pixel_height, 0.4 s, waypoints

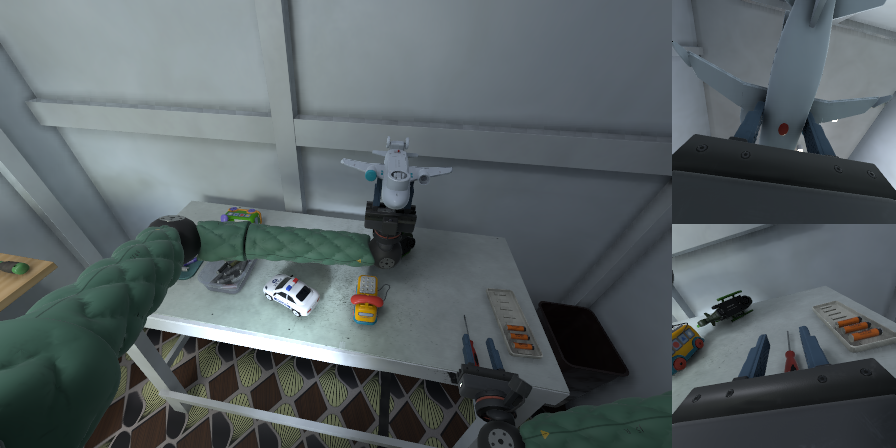R 333 624 316, 19 8 98, 98 0 -19, 42. L 121 287 490, 0 -100 0, -99 0 16, 51. Base. Head 9 39. Camera 684, 0 64 77, 100 0 0

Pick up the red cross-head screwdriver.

R476349047509500499500 L395179398500500500490 B500500500 E502497
